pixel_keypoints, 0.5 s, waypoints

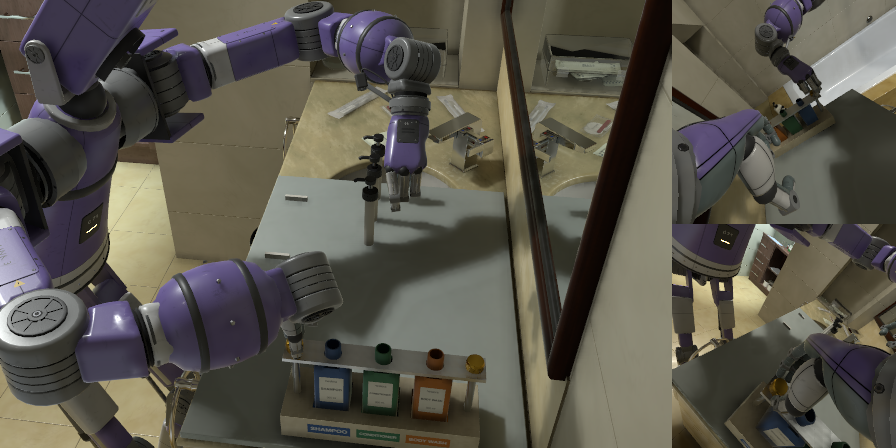R -60 170 1005, 1 80 60, -12 -59 80, 27, tips 15 25 124, 24 67 125, 6 68 125, -10 40 66. L 98 -41 1123, 0 79 61, 9 -61 79, 32, tips 16 -15 109, 16 -79 109, 6 -44 74, -10 -40 66. Base. Camera 921, 0 -80 -60

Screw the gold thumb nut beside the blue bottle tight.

R455581500459686504458659497t500505500i499497500m501495500r500500500 L562367500558447502558477498t500500500i500500500m500500500r500500499 B500500500
